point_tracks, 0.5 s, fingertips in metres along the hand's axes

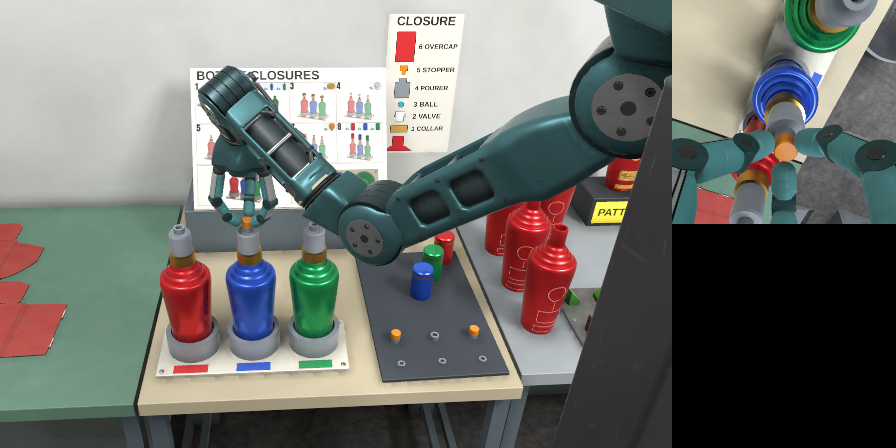R -145 -14 1043, -2 84 54, -6 54 -84, 18, tips 0 -17 151, 15 9 152, -15 9 152. Base. Camera 839, 2 -84 -54
0: (241.8, 147.7, 0.978)
1: (247.8, 208.3, 1.058)
2: (243.8, 220.6, 1.027)
3 thumb: (0.000, -0.017, 0.151)
4 index: (0.015, 0.009, 0.152)
5 middle: (-0.015, 0.009, 0.152)
base: (0.000, 0.000, 0.000)

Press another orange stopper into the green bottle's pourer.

0: (282.2, 130.1, 0.985)
1: (286.8, 190.1, 1.071)
2: (280.2, 204.7, 1.031)
3 thumb: (0.000, -0.022, 0.152)
4 index: (0.020, 0.012, 0.152)
5 middle: (-0.019, 0.011, 0.153)
